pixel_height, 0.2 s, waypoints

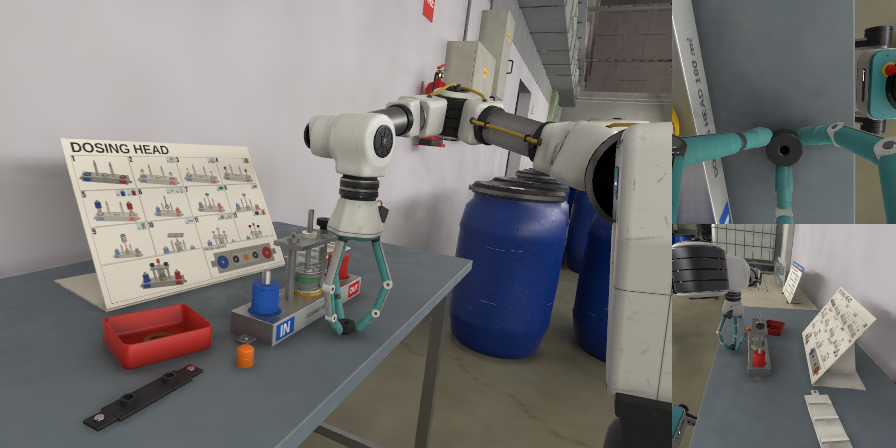R 41 291 677, 0 100 0, 45 0 -90, 26, tips 0 -18 199, 16 10 199, -18 10 199. Base. Camera 308, 2 19 98, 100 -9 0

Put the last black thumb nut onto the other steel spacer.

R346280086500473500486t500508498i488492496m512493496 B500499500
